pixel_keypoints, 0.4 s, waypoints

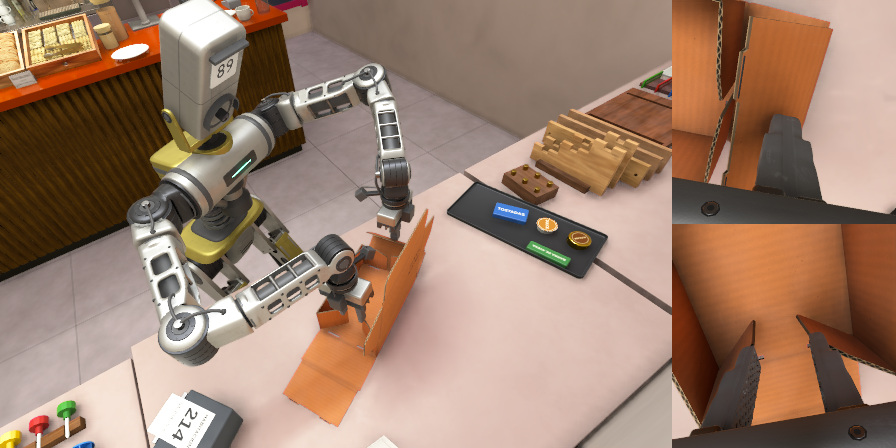R 38 204 840, 20 70 68, 84 23 -48, 38. L 156 28 965, 12 68 72, 50 -67 55, 0. Base. Camera 829, -12 -69 -72

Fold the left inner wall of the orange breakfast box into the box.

R507589510506628509526641509 L558467496559513497556520497
